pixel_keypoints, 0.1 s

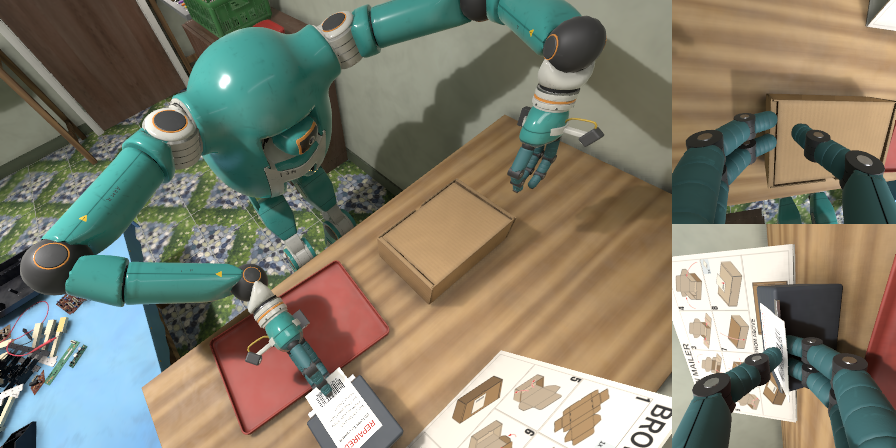R -20 285 578, 63 74 -25, -5 35 93, 0, tips 0 -10 146, 12 6 147, -12 6 147. L 357 -81 627, 7 75 66, -80 43 -41, 13, tips 0 16 146, 12 -14 146, -12 -14 146. Base. Camera 1523, -16 -56 -81

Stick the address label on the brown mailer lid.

R447657500t500525485i500484490m500480489 L707346500679441498691429502t500500500i500500500m500499500
